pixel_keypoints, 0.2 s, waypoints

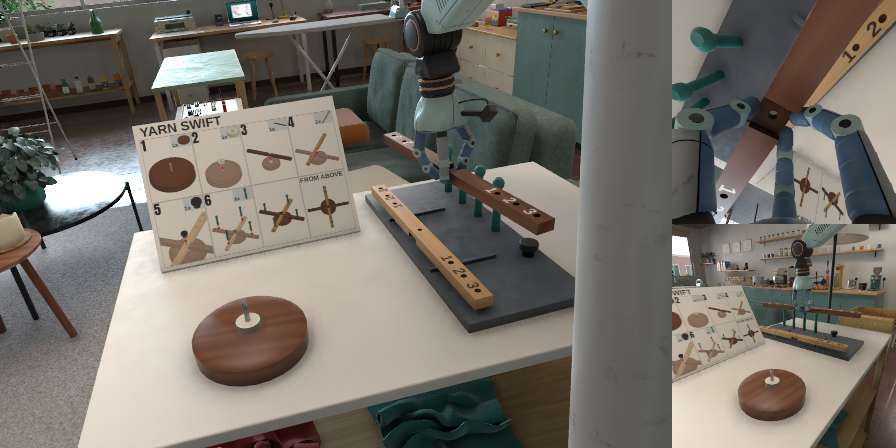R 200 -93 933, 17 88 44, -91 31 -28, 26, tips 0 -35 147, 11 8 145, -12 8 144. Base. Camera 531, -9 -88 -47

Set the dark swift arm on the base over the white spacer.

R586307460599402463586411463t500514496i499491497m499492499
